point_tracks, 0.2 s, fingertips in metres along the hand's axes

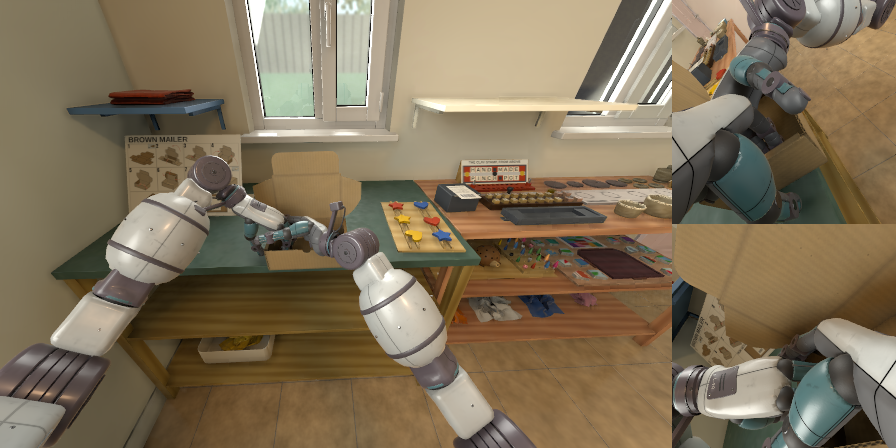R -180 20 626, -100 8 -1, -3 -26 97, 114, tips 22 -10 153, 41 124 155, 25 124 154. L -183 75 667, 0 81 58, -100 3 -4, 42, tips 21 -27 153, 29 -89 154, 6 -89 154. Base. Head -3 33. Camera 445, 0 -85 -53
0: (312.6, 227.0, 0.627)
1: (261.3, 238.6, 0.561)
2: (273.6, 224.0, 0.690)
3 thumb: (0.022, -0.010, 0.153)
4 index: (0.041, 0.124, 0.155)
5 middle: (0.025, 0.124, 0.154)
10: (263.8, 214.4, 0.597)
11: (260.5, 249.6, 0.666)
12: (282.2, 248.8, 0.668)
13 thumb: (0.021, -0.027, 0.153)
14 index: (0.029, -0.089, 0.154)
15 middle: (0.006, -0.089, 0.154)
base: (0.000, 0.000, 0.000)
head: (-0.053, 0.567)

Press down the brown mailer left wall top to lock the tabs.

0: (312.1, 227.2, 0.636)
1: (261.4, 238.1, 0.566)
2: (273.8, 225.6, 0.701)
3 thumb: (0.021, -0.010, 0.152)
4 index: (0.039, 0.126, 0.154)
5 middle: (-0.022, 0.132, 0.150)
10: (263.8, 212.8, 0.600)
11: (260.4, 248.3, 0.668)
12: (282.0, 247.4, 0.670)
head: (-0.052, 0.570)
